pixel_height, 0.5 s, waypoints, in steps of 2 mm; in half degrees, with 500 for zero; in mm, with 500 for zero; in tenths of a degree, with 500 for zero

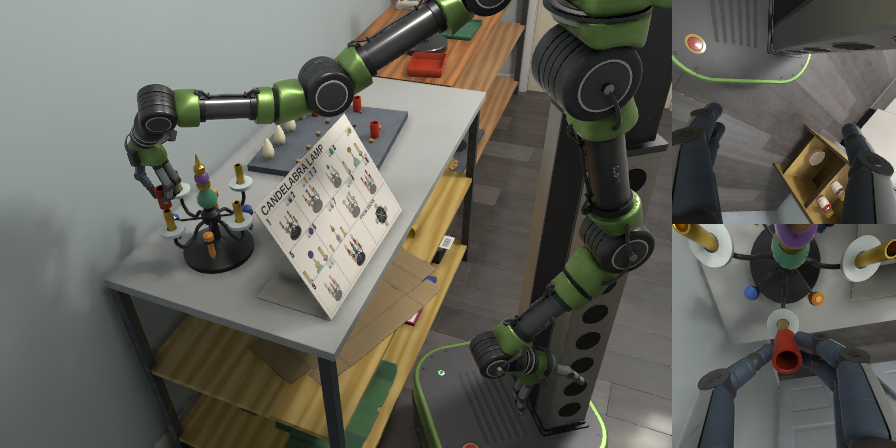R -449 784 1126, 3 100 -1, 88 -3 -48, 19, tips 0 -18 145, 12 19 146, -12 18 146. L 397 1216 865, 39 92 7, 91 -39 16, 126, tips 0 75 145, 12 -74 147, -12 -74 147. Base. Camera 1810, -5 62 78, 100 7 0

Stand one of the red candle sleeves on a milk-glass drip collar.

R162201502501500500485t500507498i500493498m500494498 L548392297 B500500500
